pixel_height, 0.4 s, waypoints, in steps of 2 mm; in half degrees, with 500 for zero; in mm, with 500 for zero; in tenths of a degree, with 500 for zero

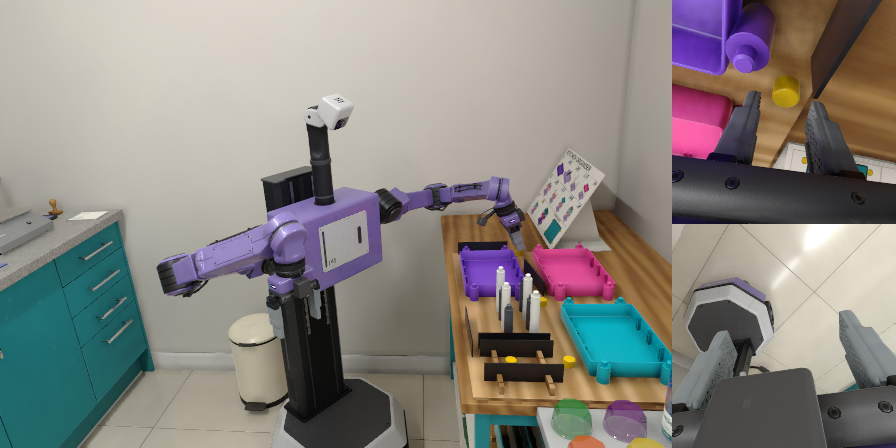R -138 572 984, 0 100 0, -74 0 -67, 94. L 551 680 1564, 34 94 -1, 5 0 100, 41. Base. Camera 1550, -3 33 94, 100 9 0

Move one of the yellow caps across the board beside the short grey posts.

R296321489500500500500 L517249424500501501500
